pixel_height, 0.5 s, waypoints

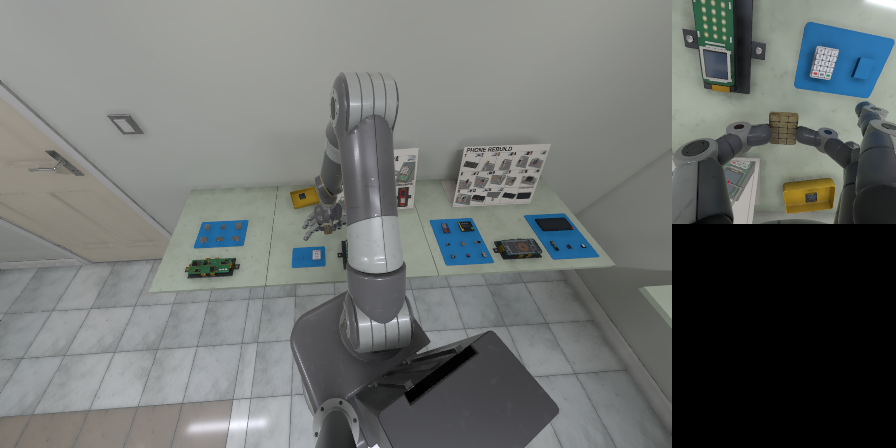R -37 827 552, -5 100 0, -99 -5 -16, 26, tips 0 -26 158, 30 98 175, 0 23 160, -30 98 176. Base. Head -28 55. Camera 916, 0 82 57, 100 0 0

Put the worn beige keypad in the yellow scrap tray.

R304204087501486509485t500504498i500500500m500491496r500500500 B500500500
